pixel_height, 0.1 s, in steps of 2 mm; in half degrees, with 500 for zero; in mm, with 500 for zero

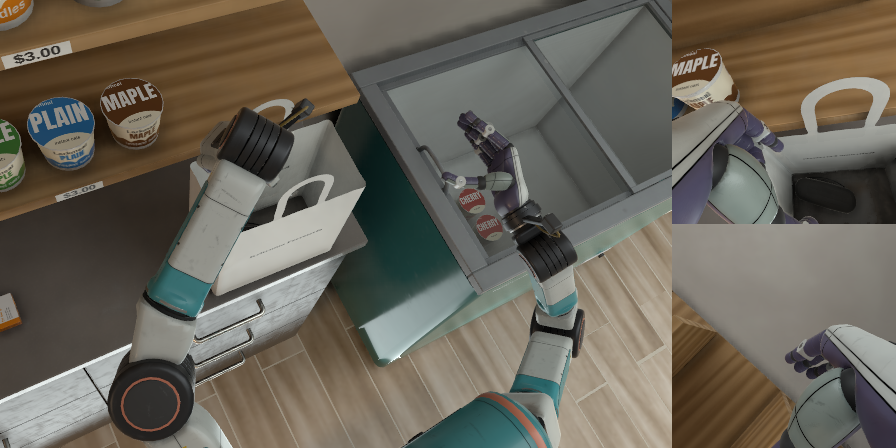R 382 806 538, -95 -5 31, 31 -15 94, 93, tips 15 -10 122, 21 103 119, 4 105 123, -13 105 119, -28 101 98. L 54 850 487, 39 92 5, 73 -27 -63, 44, tips 15 -4 122, 15 -90 122, 6 -36 87, -9 -32 78, -18 -32 70. Camera 2103, 20 89 42, 98 -22 0

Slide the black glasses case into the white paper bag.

R459146649500500500500 L234168644505499503499t500500500i499500500m500500500r500500500l500500500
